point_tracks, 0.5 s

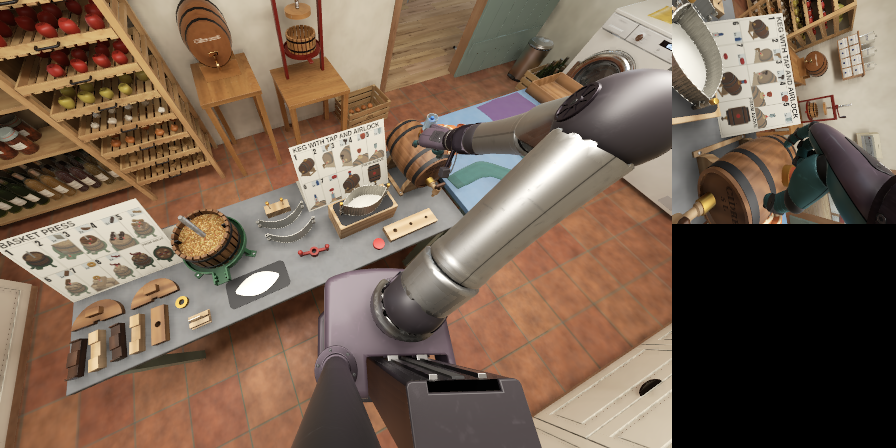R 323 -261 797, 29 0 96, -82 -51 25, 51, tips 15 2 124, 15 92 126, 7 44 75, -10 40 66, -21 39 59. Base. Camera 912, 0 -45 -89
0: (429.7, 137.3, 0.682)
1: (435.1, 153.9, 0.788)
2: (416.8, 145.3, 0.806)
3: (0.015, 0.002, 0.124)
4: (0.015, 0.092, 0.126)
5: (0.007, 0.044, 0.075)
6: (-0.010, 0.040, 0.066)
7: (-0.021, 0.039, 0.059)
base: (0.000, 0.000, 0.000)

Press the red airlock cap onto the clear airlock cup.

0: (416.6, 180.0, 0.697)
1: (422.6, 191.2, 0.805)
2: (404.4, 182.6, 0.821)
